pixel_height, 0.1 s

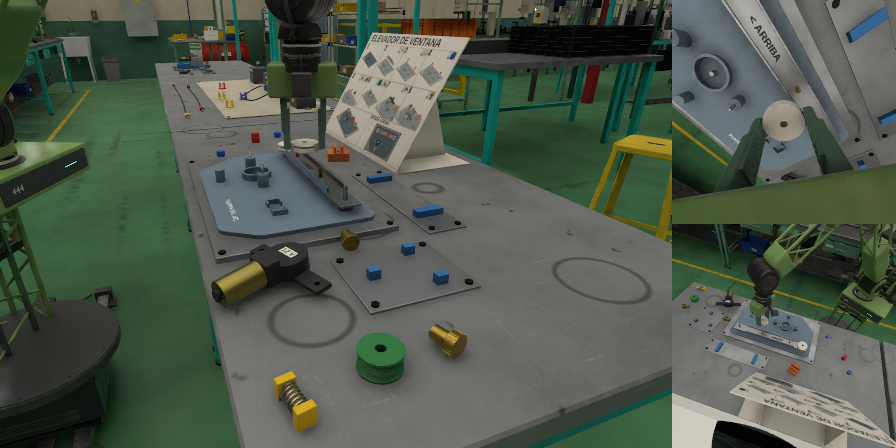R -56 204 762, -1 100 1, 100 1 3, 48. Base. Camera 301, 0 42 91, 100 1 0

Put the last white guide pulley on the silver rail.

R321152097500500499490 B500500500
